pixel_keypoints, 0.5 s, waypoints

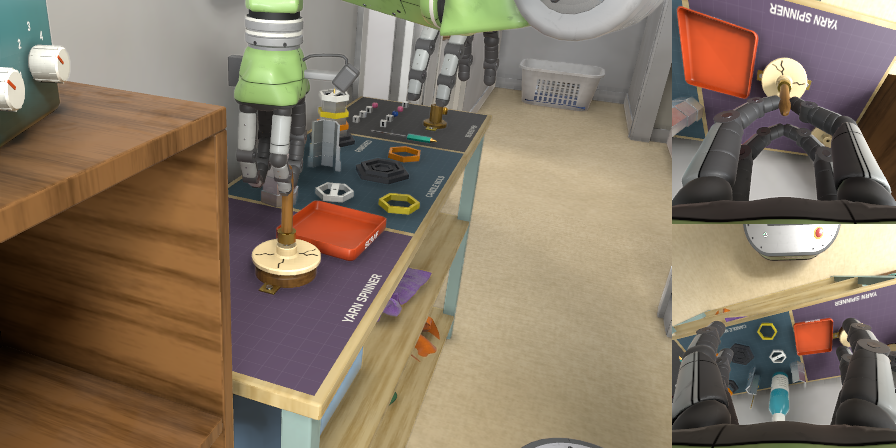R 149 -178 783, -5 90 43, -56 33 -76, 126, tips 18 -74 147, 18 74 147, -18 74 147, -18 -74 147. L -72 -52 714, -5 90 43, -19 42 -89, 6, tips 18 11 145, 18 -11 146, -18 -5 145, -18 4 144. Camera 386, 5 -90 -43

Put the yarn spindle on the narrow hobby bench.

R631140500639275500591302500 L437274495435437499438427492t501468479i498545464m500542464r500459465
